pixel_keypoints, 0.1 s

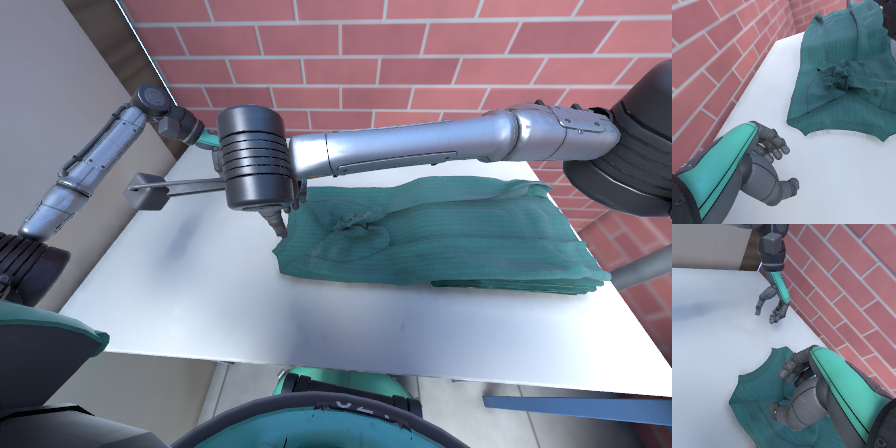R -95 -8 389, 2 60 80, -22 -78 59, 36, tips 15 21 124, 21 72 125, 4 72 125, -13 73 121, -27 75 110. L -238 -111 574, 8 76 64, -85 39 -35, 37, tips 15 -21 125, 21 -73 125, 4 -72 125, -13 -73 122, -28 -75 109. Base. Head 10 45. Camera 1272, -2 -60 -80

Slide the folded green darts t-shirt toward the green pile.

R425407499446513495444472503t500500500i500501500m500501500r500500500l500500500 L414349475421424503440418481t500500500m500500500l500500500 B500500500
